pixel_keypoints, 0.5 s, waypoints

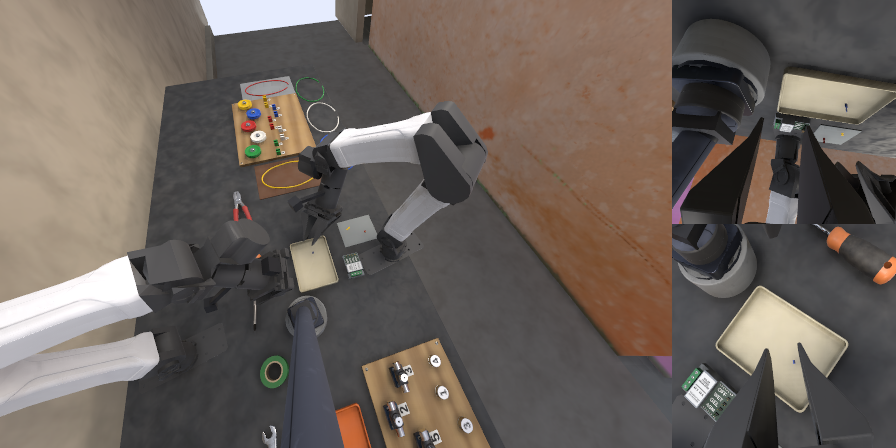R -69 39 581, -29 87 41, -88 -40 24, 24. L -131 145 524, 56 29 78, -24 -84 48, 35. Camera 1428, 0 -50 -87

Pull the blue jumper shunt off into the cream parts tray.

R484457497480526497465516497 L397584500442576497445606503
